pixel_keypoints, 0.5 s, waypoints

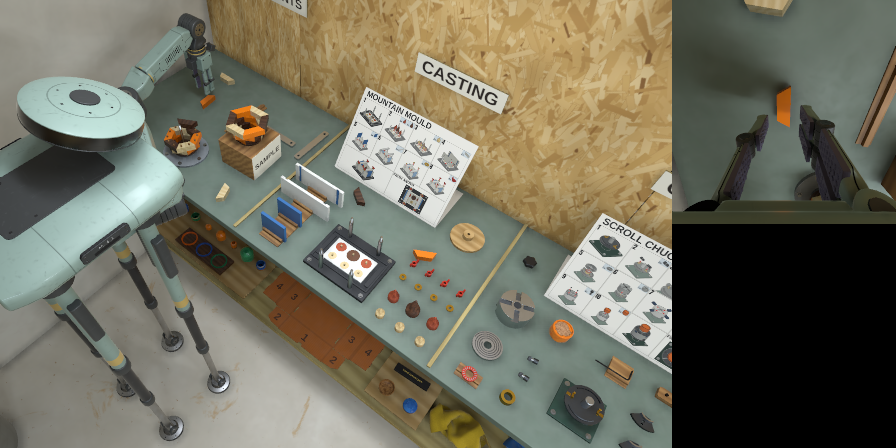R -499 -522 1880, -5 59 80, 85 45 -28, 40. Base. Camera 1318, 5 -59 -81

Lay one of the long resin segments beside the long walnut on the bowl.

R365270523365304522376313523 B500500500
